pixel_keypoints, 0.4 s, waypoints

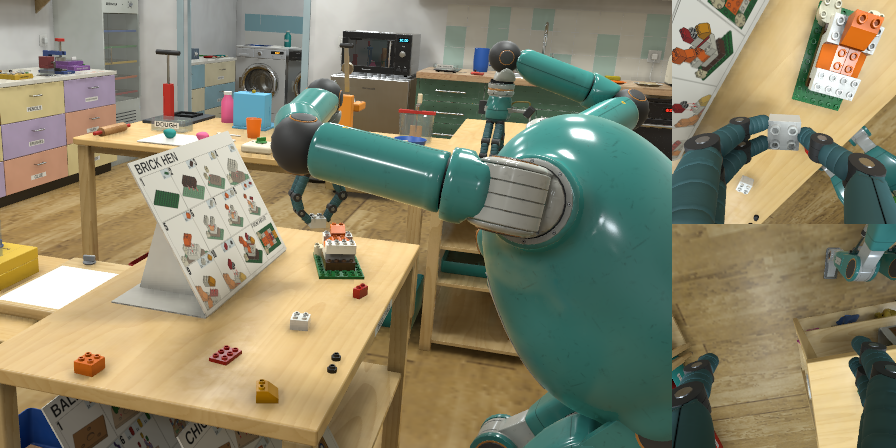R 372 -156 1729, -5 96 27, -39 23 -89, 126, tips 0 -75 146, 12 74 147, -12 74 147. L -39 -19 1470, -7 96 27, 95 -2 31, 26, tips 0 21 145, 12 -21 146, -12 -21 146. Base. Camera 1251, 5 -96 -28

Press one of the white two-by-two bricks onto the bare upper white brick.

R661324500661393500649407500 L506413544510496541495496547t500477491i500518493m500517494 B500500500
